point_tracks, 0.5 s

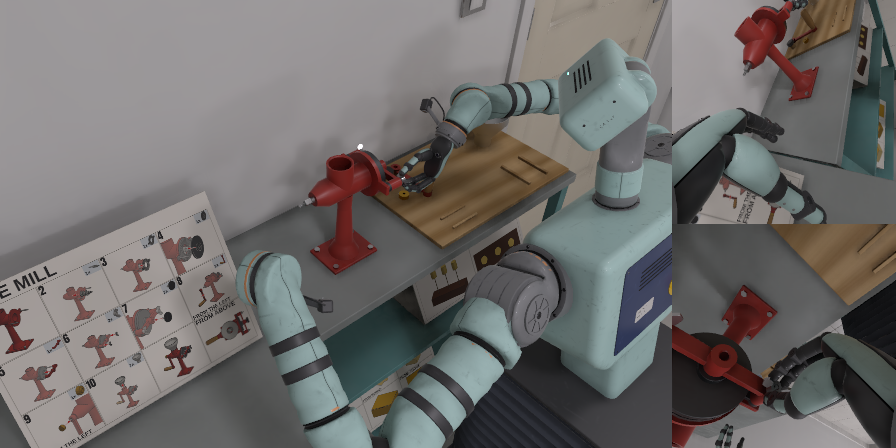R 138 -93 1260, -81 41 -42, 15 83 54, 10, tips 13 27 104, 20 49 106, 5 50 105. L -77 142 1036, 0 74 67, -1 67 -74, 81, tips 13 10 103, 18 -89 104, 3 -89 105. Base. Camera 1779, 0 -75 -67
0: (447.3, 154.9, 1.310)
1: (402.9, 170.4, 1.252)
2: (404.2, 183.4, 1.268)
3: (0.013, 0.027, 0.104)
4: (0.020, 0.049, 0.106)
5: (0.005, 0.050, 0.105)
10: (284.9, 257.8, 0.955)
11: (286.6, 333.4, 0.998)
12: (290.7, 286.5, 1.073)
13: (0.013, 0.010, 0.103)
14: (0.018, -0.089, 0.104)
15: (0.003, -0.089, 0.105)
base: (0.000, 0.000, 0.000)

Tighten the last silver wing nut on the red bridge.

0: (445.5, 156.3, 1.318)
1: (402.0, 163.3, 1.245)
2: (404.7, 193.1, 1.283)
3: (0.012, 0.007, 0.104)
4: (0.020, 0.071, 0.106)
5: (0.005, 0.072, 0.105)
10: (285.0, 257.7, 0.955)
11: (286.7, 333.3, 0.998)
12: (290.8, 286.4, 1.073)
